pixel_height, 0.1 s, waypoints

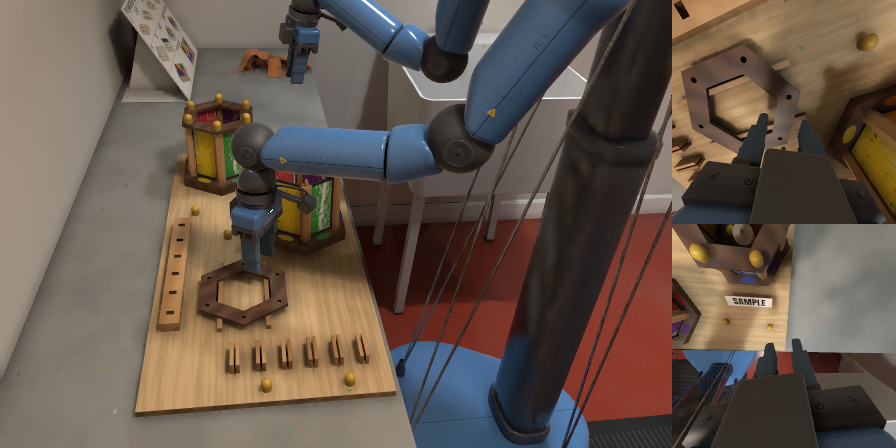R -71 504 1292, -14 99 6, -37 -11 92, 23. L -108 670 835, 0 100 0, 38 0 92, 43. Base. Camera 726, 3 58 82, 100 -4 0

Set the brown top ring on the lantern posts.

R294074222499499500500 L259262043501500502500 B501499500
